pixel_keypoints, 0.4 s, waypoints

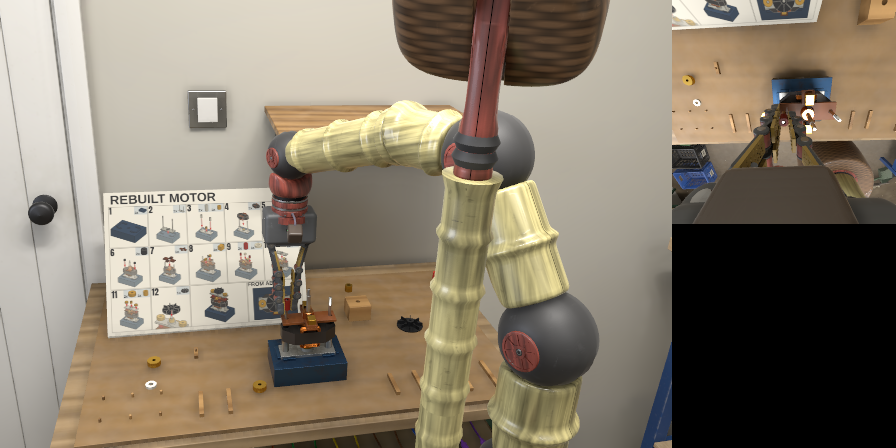R -92 141 1195, -6 93 36, 97 -3 23, 12. Base. Camera 766, 5 -92 -39

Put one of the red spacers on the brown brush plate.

R451527496444615501456613499 B500500500
